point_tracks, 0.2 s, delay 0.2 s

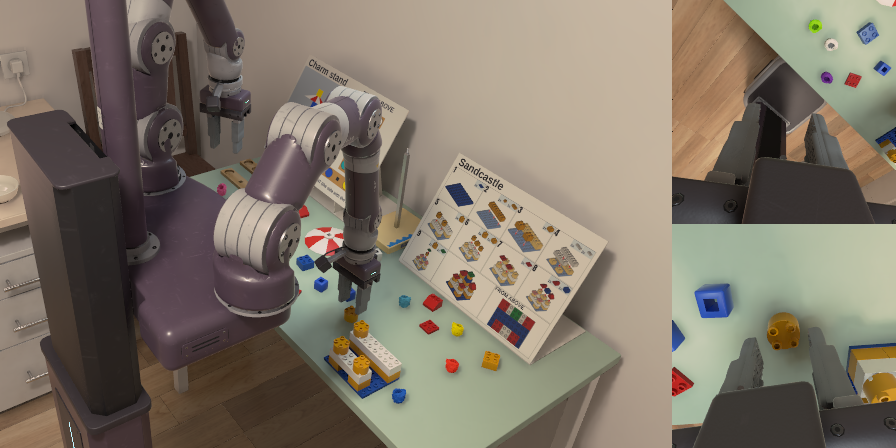R 36 168 1558, -8 83 55, 68 45 -58, 42. L -234 -172 1530, -7 82 57, 94 24 -23, 41. Base. Camera 1057, 7 -83 -56
0: (356.9, 255.8, 1.491)
1: (342.0, 293.1, 1.576)
2: (361.8, 307.6, 1.540)
10: (224.3, 90.3, 1.463)
11: (238.4, 145.5, 1.524)
12: (212.2, 139.4, 1.537)
base: (0.000, 0.000, 0.000)

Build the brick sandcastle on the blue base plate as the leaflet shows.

0: (355.6, 266.7, 1.507)
1: (341.0, 303.1, 1.591)
2: (360.6, 317.6, 1.556)
10: (224.2, 90.4, 1.462)
11: (238.3, 145.5, 1.523)
12: (212.1, 139.4, 1.537)
